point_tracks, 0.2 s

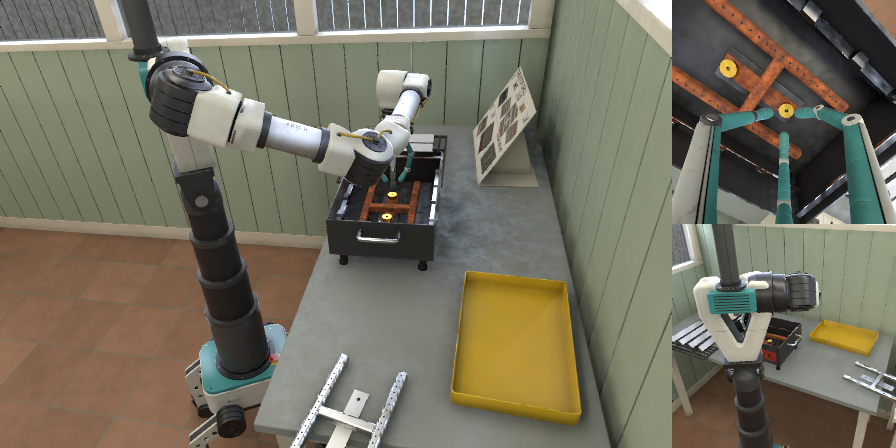R 170 -128 1512, 8 82 57, 9 -57 82, 36, tips 0 -25 200, 21 12 199, -21 12 199. Base. Camera 908, -9 -82 -57
0: (391.6, 143.3, 1.444)
1: (392.1, 184.8, 1.489)
2: (392.0, 175.3, 1.535)
3: (0.000, -0.025, 0.200)
4: (0.021, 0.012, 0.199)
5: (-0.021, 0.012, 0.199)
base: (0.000, 0.000, 0.000)

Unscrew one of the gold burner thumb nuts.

0: (391.1, 146.5, 1.450)
1: (391.9, 187.7, 1.495)
2: (391.8, 178.1, 1.541)
